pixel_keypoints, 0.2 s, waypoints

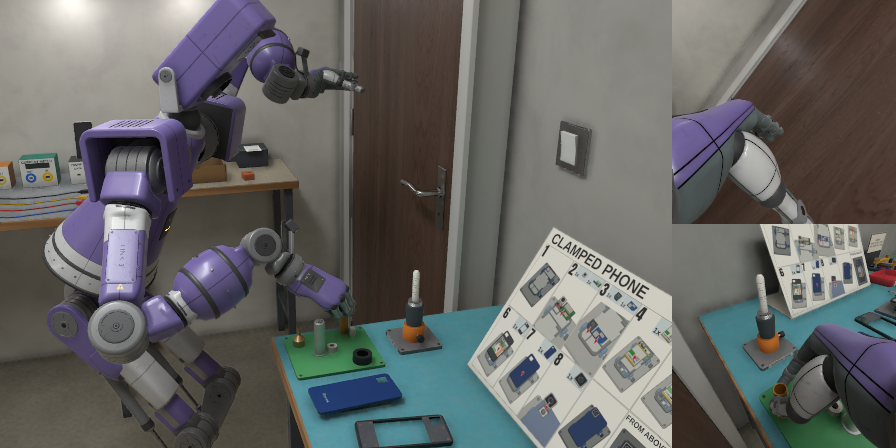R 15 173 1273, 35 61 71, 79 21 -57, 5, tips 15 32 124, 16 60 125, 7 44 68, -10 41 59. L 52 -352 1577, 97 15 20, 12 44 -89, 96, tips 15 12 123, 21 -106 124, 4 -106 125, -13 -107 122. Base. Camera 664, 0 -94 -35

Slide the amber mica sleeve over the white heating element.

R485570497503617496510622499t501506498i501494499m500500498r500500500 L473275500
